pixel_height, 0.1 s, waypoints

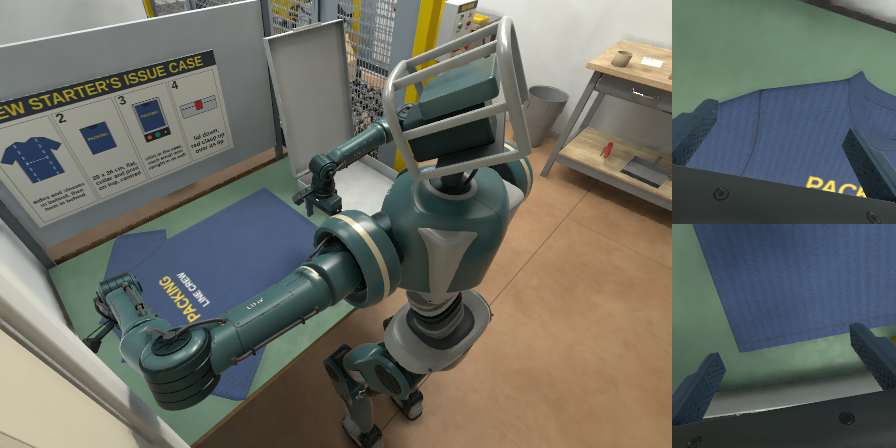R -25 774 795, 0 100 1, -73 -1 69, 110. L -423 781 369, -9 99 -10, -72 0 69, 110. Base. Camera 907, 1 70 71, 100 -2 0

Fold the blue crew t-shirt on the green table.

R322222127 L145351120 B500500500
